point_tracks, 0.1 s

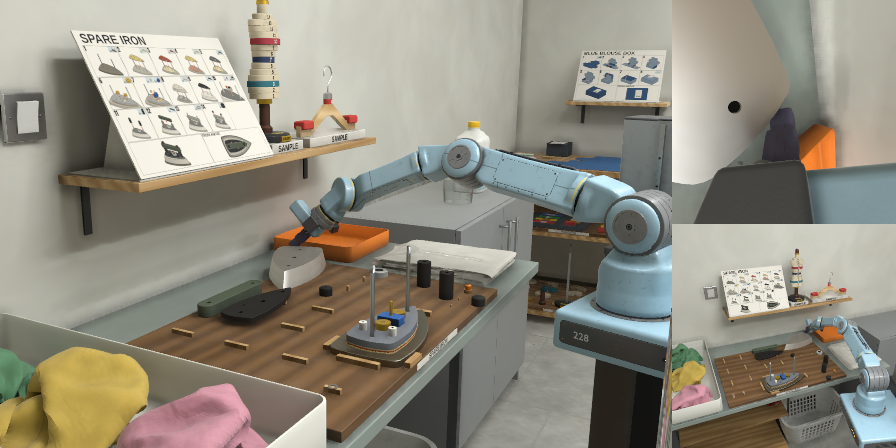R -108 50 1835, -72 64 25, -62 -76 19, 0. Base. Camera 513, 0 -98 -22
0: (326.7, 212.3, 1.805)
1: (295.8, 245.2, 1.833)
2: (291.1, 239.3, 1.837)
base: (0.000, 0.000, 0.000)

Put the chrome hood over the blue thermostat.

0: (324.0, 213.3, 1.792)
1: (293.0, 246.6, 1.820)
2: (288.3, 240.6, 1.824)
